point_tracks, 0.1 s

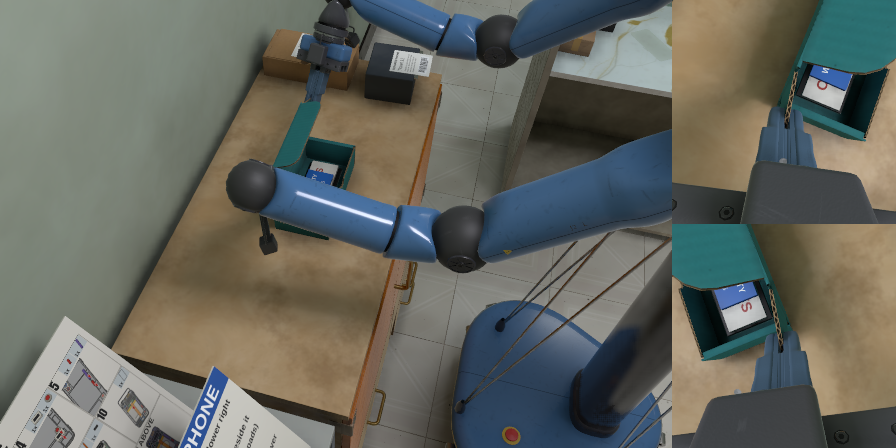R -48 -253 1324, -26 90 34, -89 -37 28, 2. L -118 -48 1168, 2 4 100, 100 3 -2, 2. Base. Camera 1040, 1 -60 -80
0: (326.7, 41.1, 1.283)
1: (316.4, 101.2, 1.321)
2: (307.0, 97.8, 1.327)
10: (260.5, 191.0, 1.048)
11: (275.7, 196.8, 1.168)
12: (263.6, 196.4, 1.168)
base: (0.000, 0.000, 0.000)

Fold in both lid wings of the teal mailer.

0: (338.1, 45.8, 1.276)
1: (320.1, 103.9, 1.317)
2: (312.4, 99.6, 1.325)
10: (276.8, 191.5, 1.050)
11: (281.6, 196.1, 1.170)
12: (270.5, 197.1, 1.168)
